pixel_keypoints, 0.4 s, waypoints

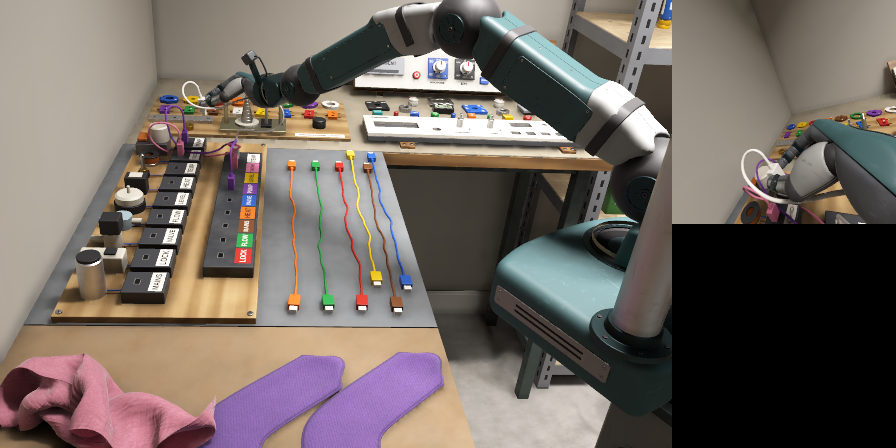R -262 -248 1329, -91 37 19, -3 -52 85, 5, tips 16 33 124, 16 61 125, 7 45 62. Base. Camera 608, 6 -87 -49

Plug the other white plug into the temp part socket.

R423324475369364474370359470t501514496i502488496m500499501 B500500500
